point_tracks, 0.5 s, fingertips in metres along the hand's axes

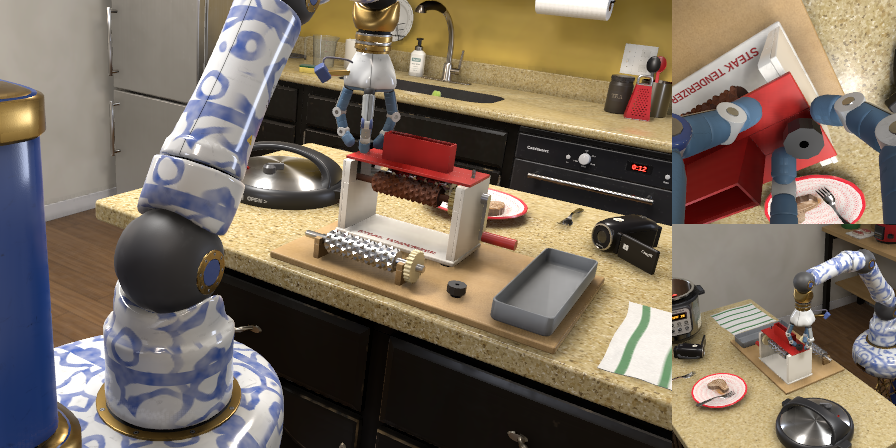R 48 -141 1169, -7 93 35, 4 -35 94, 36, tips 0 -25 147, 24 14 147, -22 13 147. Base. Camera 438, 8 -94 -34
0: (370.0, 68.4, 1.128)
1: (363.5, 144.0, 1.143)
2: (363.5, 136.3, 1.196)
3 thumb: (0.000, -0.025, 0.147)
4 index: (0.024, 0.014, 0.147)
5 middle: (-0.022, 0.013, 0.147)
base: (0.000, 0.000, 0.000)

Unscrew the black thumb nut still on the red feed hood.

0: (371.5, 66.0, 1.159)
1: (365.1, 139.4, 1.175)
2: (364.9, 132.4, 1.226)
3 thumb: (0.000, -0.025, 0.146)
4 index: (0.022, 0.013, 0.147)
5 middle: (-0.021, 0.012, 0.146)
